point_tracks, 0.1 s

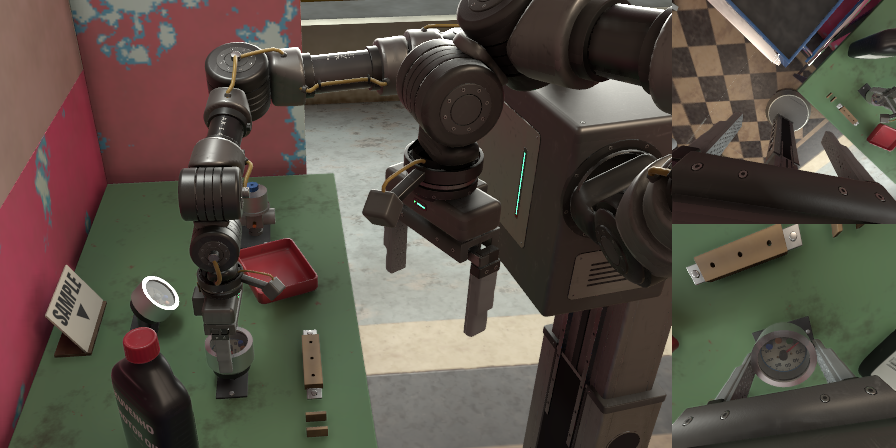R -173 198 1171, 1 84 54, 1 54 -84, 75. L 97 64 720, 1 84 54, -56 -45 70, 110. Base. Camera 862, -1 -84 -54
0: (220.9, 286.8, 1.106)
1: (231.3, 326.4, 1.211)
2: (224.3, 366.8, 1.131)
10: (440.5, 182.7, 0.655)
11: (392.4, 256.5, 0.766)
12: (478.0, 323.4, 0.675)
base: (0.000, 0.000, 0.000)

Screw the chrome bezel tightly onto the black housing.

0: (221.9, 288.4, 1.108)
1: (245.4, 330.7, 1.206)
2: (211.3, 364.7, 1.140)
10: (439.6, 182.8, 0.655)
11: (391.6, 256.6, 0.765)
12: (477.3, 323.5, 0.674)
